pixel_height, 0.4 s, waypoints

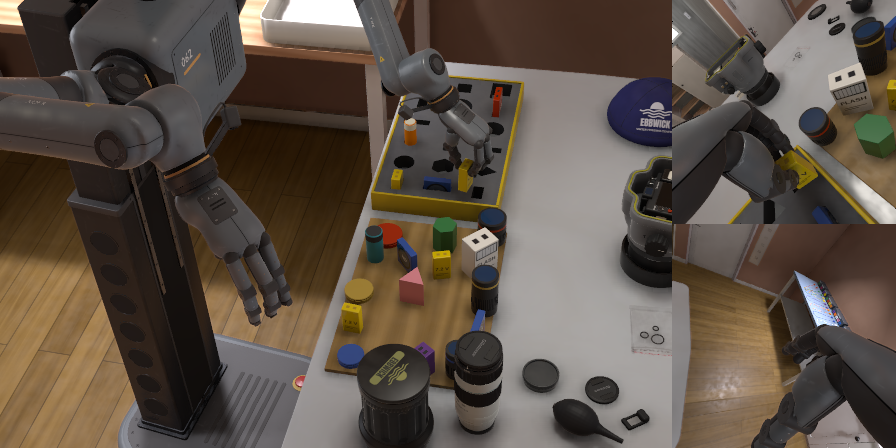R -175 917 884, -1 100 0, 64 1 -77, 96, tips 17 -13 122, 29 106 123, 6 107 125, -18 107 121. L 166 1381 1607, -1 100 0, -86 -1 50, 15, tips 17 -30 123, 25 -61 124, 6 -60 124, -14 -43 57. Base. Camera 1517, -5 69 72, 100 7 0

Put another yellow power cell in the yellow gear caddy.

R247274600 L475164127500470499486t502486496i499507498m500507497r500501501 B500500500
